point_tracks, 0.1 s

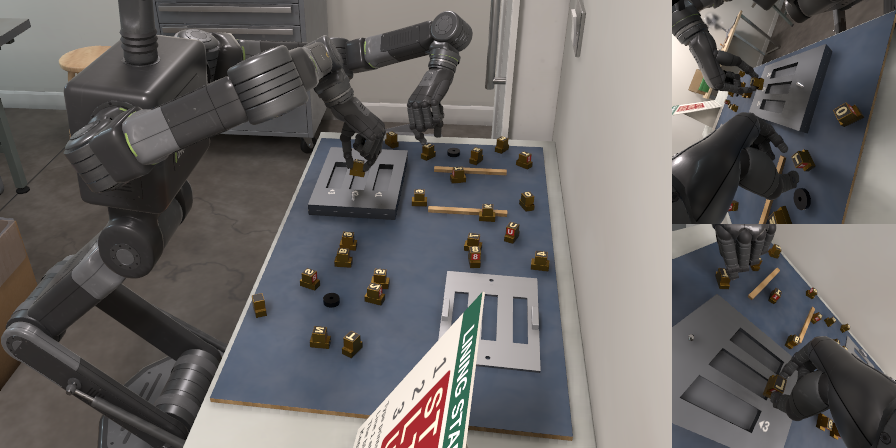R 47 -119 1464, -13 87 48, 98 20 -9, 8, tips 15 30 124, 16 60 125, 7 45 63, -10 43 56, -22 41 51. L 202 -191 1600, 22 90 36, 73 -40 55, 17, tips 15 -25 125, 15 -69 125, 6 -43 74, -10 -40 66, -22 -39 59. Base. Camera 1670, -5 -83 -55
0: (368.0, 105.1, 1.407)
1: (351.9, 161.4, 1.465)
2: (365.6, 164.0, 1.462)
3: (0.015, 0.030, 0.124)
4: (0.016, 0.060, 0.125)
5: (0.007, 0.045, 0.063)
6: (-0.010, 0.043, 0.056)
7: (-0.022, 0.041, 0.051)
10: (419.0, 79.7, 1.557)
11: (434.6, 131.3, 1.610)
12: (423.3, 136.9, 1.590)
13: (0.015, -0.025, 0.125)
14: (0.015, -0.069, 0.125)
15: (0.006, -0.043, 0.074)
16: (-0.010, -0.040, 0.066)
17: (-0.022, -0.039, 0.059)
base: (0.000, 0.000, 0.000)

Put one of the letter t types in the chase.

0: (367.2, 108.0, 1.406)
1: (352.7, 164.3, 1.464)
2: (362.6, 166.3, 1.462)
3: (0.016, 0.042, 0.121)
4: (0.017, 0.049, 0.121)
7: (-0.021, 0.041, 0.051)
10: (417.8, 85.1, 1.559)
11: (433.3, 136.5, 1.613)
12: (421.9, 142.1, 1.593)
13: (0.015, -0.025, 0.124)
15: (0.006, -0.043, 0.075)
16: (-0.010, -0.041, 0.066)
17: (-0.021, -0.039, 0.059)
